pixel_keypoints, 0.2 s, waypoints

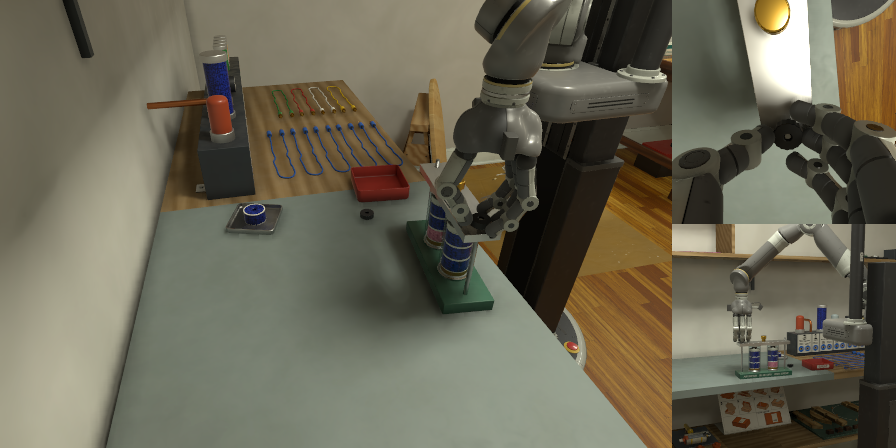R 220 -15 655, 1 83 56, 100 2 -5, 26, tips 0 -22 175, 30 14 176, 0 27 179, -30 14 176. Base. Camera 548, -1 -83 -56

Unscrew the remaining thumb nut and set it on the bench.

R658375502629484502656485501t500499500i500500500m500501500r500500500 B500500500
